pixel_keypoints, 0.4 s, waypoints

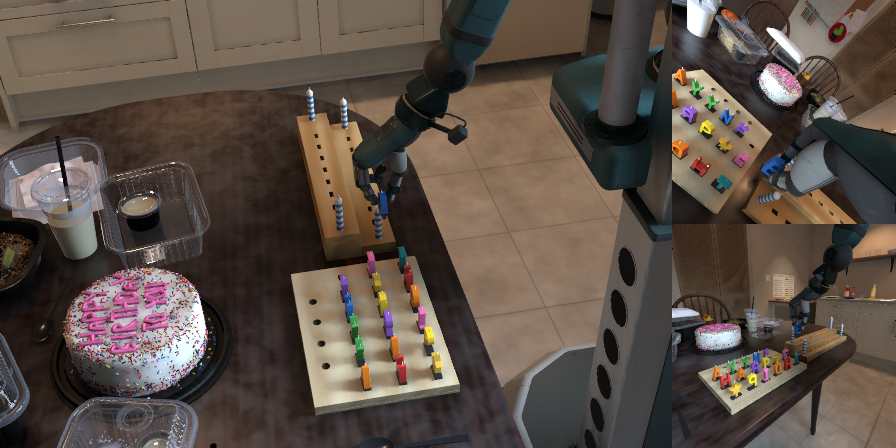R 72 -44 1426, 8 77 64, -98 16 -7, 0, tips 15 36 125, 16 58 126, 6 44 72. Base. Camera 1016, -6 -77 -63

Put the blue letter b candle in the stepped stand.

R541363501548456500539458500t500501500i500498500m500500500 B582500501
